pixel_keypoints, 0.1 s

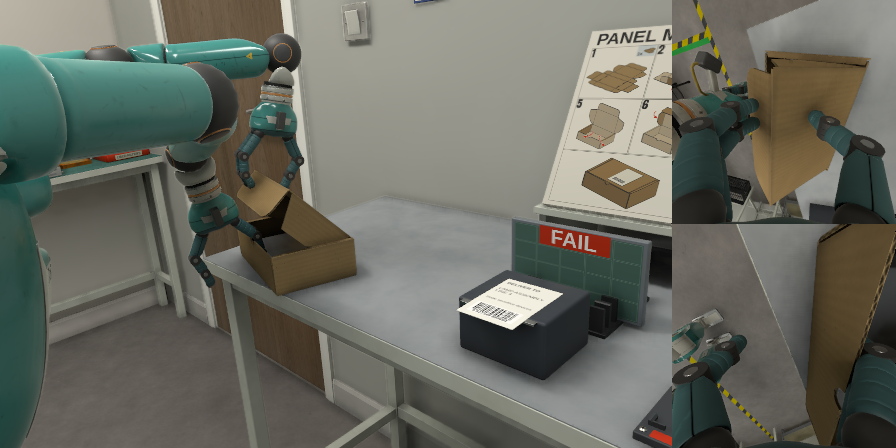R -191 82 1041, 27 89 37, 87 -40 30, 82, tips 0 -51 145, 12 49 147, -12 47 147. L -131 -82 1053, -13 97 20, 90 3 44, 54, tips 0 36 145, 12 -35 146, -12 -35 146. Base. Camera 1192, -9 -95 -31

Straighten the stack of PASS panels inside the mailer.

R376484497375586500427547499i500500500m500503500 L438341501448437500414434502t500499500i500501501m500501500 B500500500
